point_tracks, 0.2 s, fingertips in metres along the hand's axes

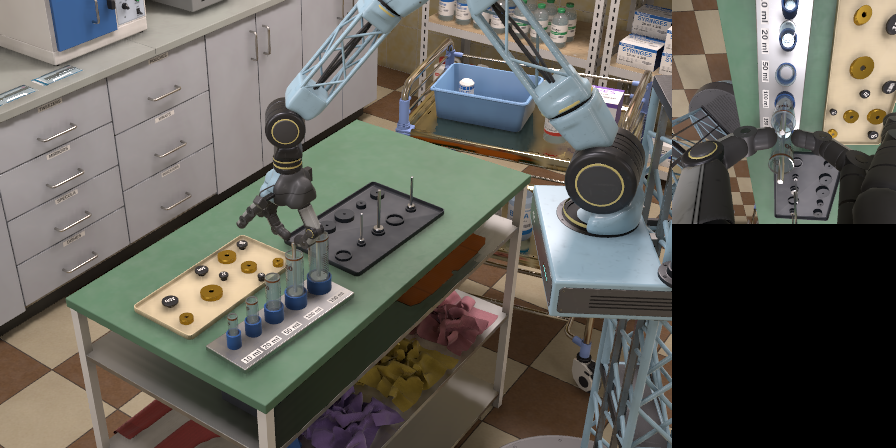R -92 36 2034, 3 86 52, -75 -32 57, 16, tips 0 -21 158, 30 124 157, 0 19 161, -30 125 157. Camera 1300, 0 -85 -53
0: (288.6, 190.7, 1.972)
1: (298.0, 242.4, 2.024)
2: (285.7, 236.9, 2.045)
3 thumb: (0.000, -0.021, 0.158)
4 index: (0.030, 0.124, 0.157)
5 middle: (0.000, 0.019, 0.161)
6 ring: (-0.030, 0.125, 0.157)

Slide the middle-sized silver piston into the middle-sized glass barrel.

0: (291.7, 176.2, 1.965)
1: (301.2, 228.5, 2.017)
2: (288.7, 223.1, 2.038)
5 middle: (0.000, 0.019, 0.160)
